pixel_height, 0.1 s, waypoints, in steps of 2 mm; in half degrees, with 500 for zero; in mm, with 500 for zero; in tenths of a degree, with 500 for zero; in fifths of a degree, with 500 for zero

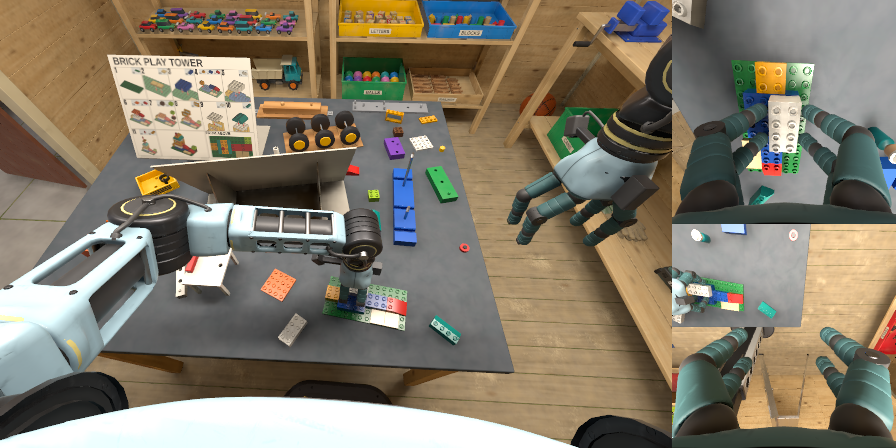R 310 334 218, 0 99 -11, 100 -1 -3, 75, tips 18 -46 131, 19 46 131, -19 45 131, -19 -46 131. L 42 619 240, 0 100 -2, 17 2 98, 35, tips 18 26 130, 19 -25 130, -19 -26 131, -19 25 130. Base. Head 4 56. Camera 1466, 0 83 56, 100 0 0

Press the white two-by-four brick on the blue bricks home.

R552226566500499499500t500500500i500500500m500500500r500500500 L354282435500500500505t500502501i500497501m500499500r500502500 B500500500
